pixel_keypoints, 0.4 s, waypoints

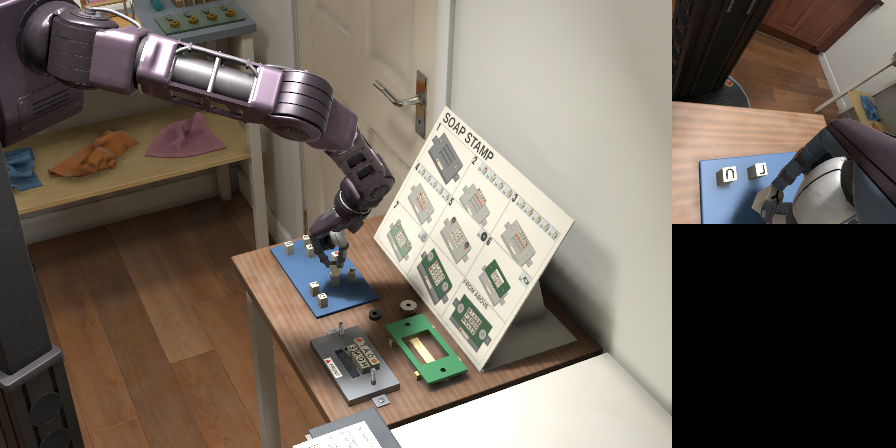R -5 68 1747, 17 83 54, -92 -7 40, 3, tips 12 27 104, 14 49 106, 5 38 53, -8 35 48, -18 35 43. Base. Camera 1140, -3 -82 -57

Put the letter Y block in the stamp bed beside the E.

R485516457508601459497605454t503513496i502487495m500500500r499501499l500499500 B500500500
